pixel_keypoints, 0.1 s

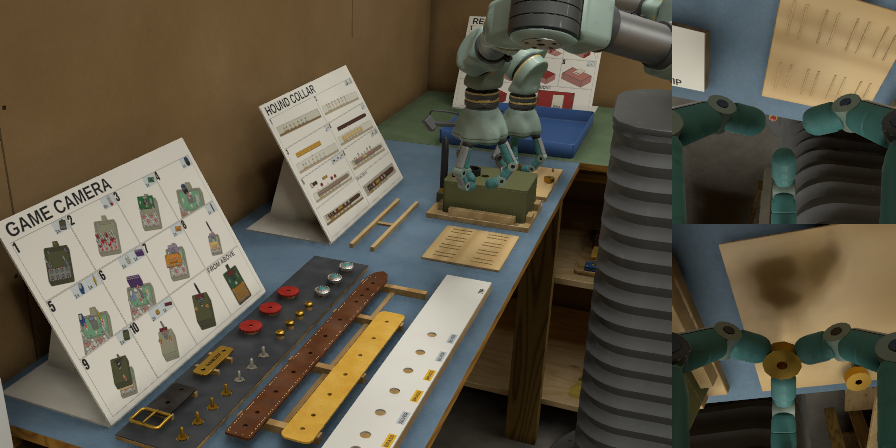R 410 -120 1883, 0 92 38, 89 -17 43, 19, tips 0 -19 132, 15 8 131, -15 8 132. L 254 -67 1494, 1 92 39, -33 -36 87, 29, tips 0 23 133, 20 -11 133, -19 -11 133. Base. Camera 663, 0 -92 -38

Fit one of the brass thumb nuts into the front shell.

R681333488673412488679408487t500505497i494496496m507497496 L642347500631436502646451498t500501500i499499500m500500500 B500500500
